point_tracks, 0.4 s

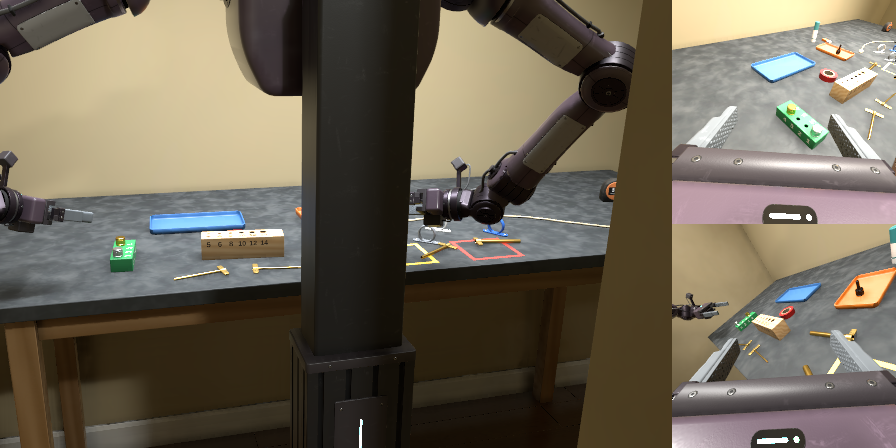R 118 -40 1485, -92 0 40, 39 15 91, 110. L -543 -22 1395, 48 8 87, 86 14 -49, 110. Base. Camera 543, 2 -95 -31
0: (444.9, 203.5, 1.437)
1: (379.7, 198.6, 1.426)
2: (399.3, 209.5, 1.543)
10: (12.1, 205.7, 1.290)
11: (87.2, 216.5, 1.364)
12: (43.7, 207.7, 1.427)
base: (0.000, 0.000, 0.000)

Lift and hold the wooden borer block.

0: (444.4, 203.2, 1.433)
1: (379.0, 198.4, 1.422)
2: (398.8, 209.1, 1.539)
10: (10.3, 206.2, 1.287)
11: (85.7, 216.8, 1.360)
12: (42.1, 208.0, 1.423)
base: (-0.001, 0.001, -0.001)
